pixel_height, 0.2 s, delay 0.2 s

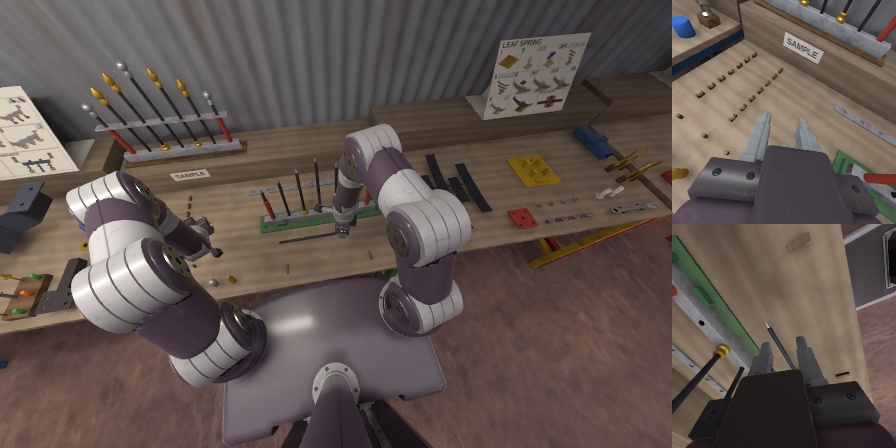R 22 778 404, -3 100 8, -9 8 -99, 35. L -494 705 393, -49 57 66, 80 0 60, 37. Base. Camera 911, 0 88 48, 100 0 0

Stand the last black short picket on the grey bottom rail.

R312227111492473496500 L195222206500500500500 B500500500
